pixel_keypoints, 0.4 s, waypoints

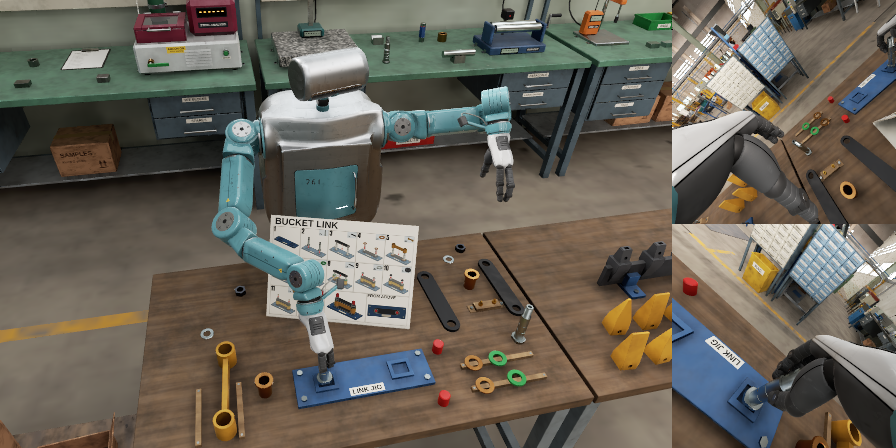R -31 332 1202, 1 75 66, 23 64 -73, 16, tips 15 30 124, 25 60 125, 6 62 125. L 425 -106 1334, -2 79 62, -20 -61 77, 96, tips 15 12 123, 21 -106 124, 4 -106 125. Base. Camera 1118, 2 -79 -62

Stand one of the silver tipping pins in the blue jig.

R484663498486699496487711505t502524491i497487495m500487494 L664383500
